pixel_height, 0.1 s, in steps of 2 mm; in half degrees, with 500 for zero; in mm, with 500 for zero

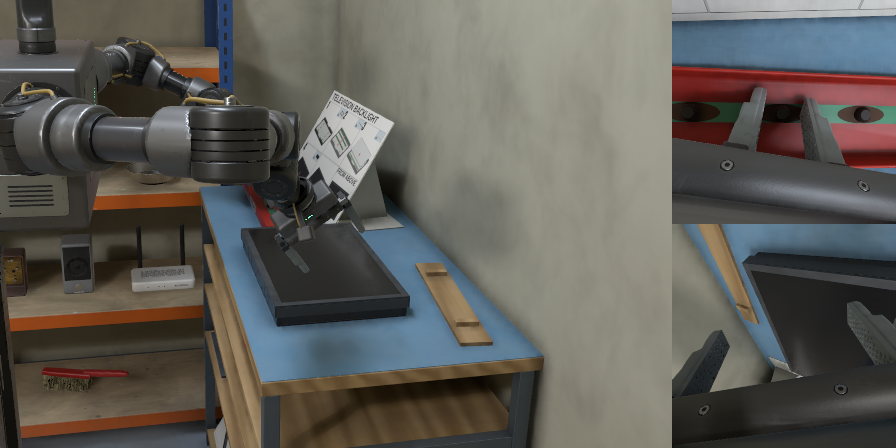R 7 533 1422, 44 77 46, -80 57 -19, 110. L -144 675 2116, 50 86 3, 6 0 -100, 33. Camera 1519, 1 33 94, 100 -3 0

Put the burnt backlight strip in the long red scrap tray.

R330245493 L271197425
